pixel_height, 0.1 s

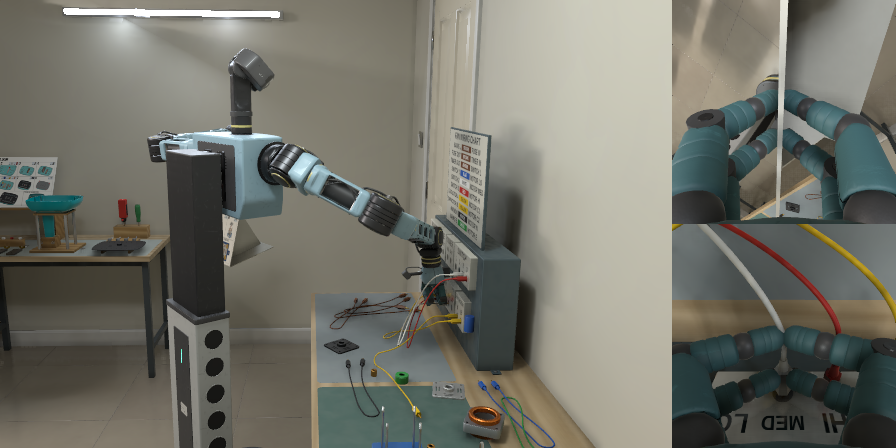R 307 626 1739, 11 99 1, -5 0 100, 0, tips 19 -7 109, 19 7 109, -19 9 109, -19 -10 109. L -432 354 2305, -20 97 -15, 78 25 58, 0, tips 19 4 129, 19 -9 129, -19 -9 130, -19 3 129. Base. Camera 713, 0 21 98, 100 -1 0

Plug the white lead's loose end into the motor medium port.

R436306089500500500500t500507495i500490493m500490493r500510493 L223188361500500500500t500482489i499532476m501538467r501466472 B500500500
